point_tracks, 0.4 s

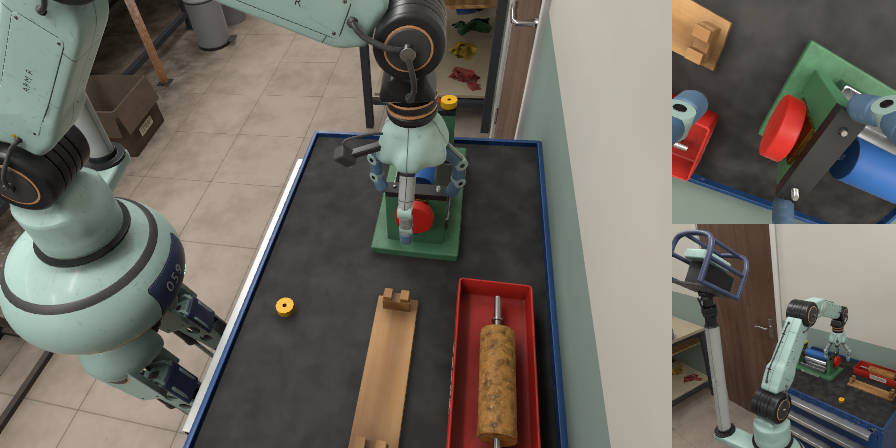R 111 -34 668, 14 66 74, 25 -75 62, 104, tips 0 -66 147, 50 27 146, -50 28 146. Base. Camera 1572, -12 -67 -74
0: (411.4, 132.1, 0.579)
1: (406.0, 232.0, 0.630)
2: (418.6, 169.9, 0.706)
3: (0.000, -0.066, 0.147)
4: (0.050, 0.027, 0.146)
5: (-0.050, 0.028, 0.146)
base: (0.000, 0.000, 0.000)

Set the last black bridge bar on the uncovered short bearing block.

0: (411.3, 129.6, 0.576)
1: (405.6, 231.7, 0.626)
2: (418.8, 166.7, 0.705)
3: (0.000, -0.070, 0.147)
4: (0.053, 0.029, 0.146)
5: (-0.053, 0.030, 0.146)
